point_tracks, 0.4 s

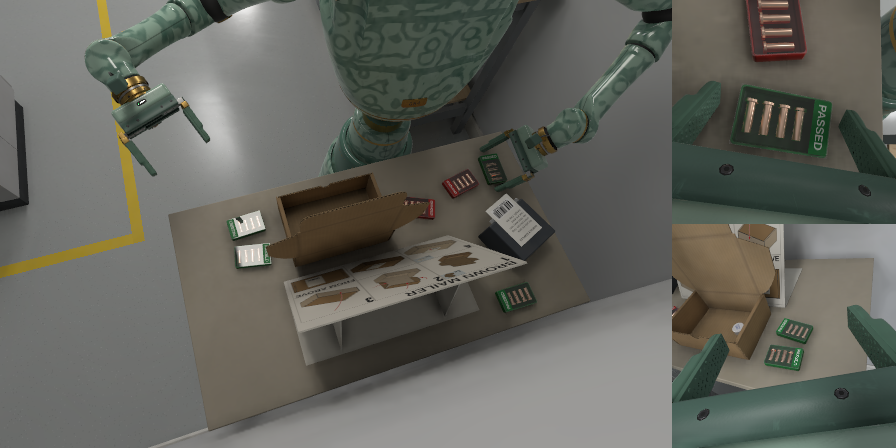R -307 -139 799, 58 80 12, -75 59 -29, 110. L 414 -148 1083, -69 38 62, -20 -92 34, 110. Base. Camera 946, 6 -36 -93
0: (137.8, 99.9, 0.784)
1: (205.6, 134.1, 0.818)
2: (147.9, 170.2, 0.780)
10: (536.8, 144.1, 1.008)
11: (483.7, 145.9, 1.105)
12: (500.1, 188.8, 1.060)
base: (0.000, 0.000, 0.000)

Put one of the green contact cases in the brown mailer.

0: (137.8, 100.0, 0.784)
1: (205.5, 134.1, 0.818)
2: (147.8, 170.2, 0.780)
10: (536.7, 143.9, 1.008)
11: (485.7, 151.2, 1.099)
12: (497.9, 182.9, 1.066)
